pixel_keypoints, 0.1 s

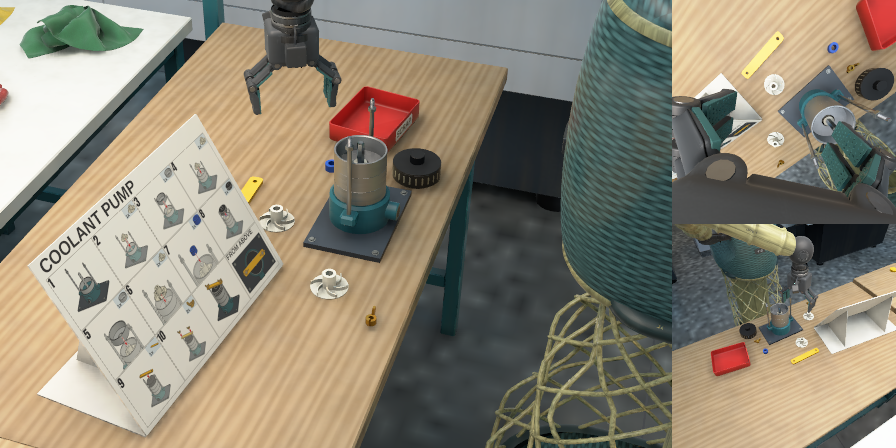R -72 -201 1709, -1 79 62, 98 -12 16, 112. Camera 1131, 0 -79 -61

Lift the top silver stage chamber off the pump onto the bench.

R484214497446317498523305497
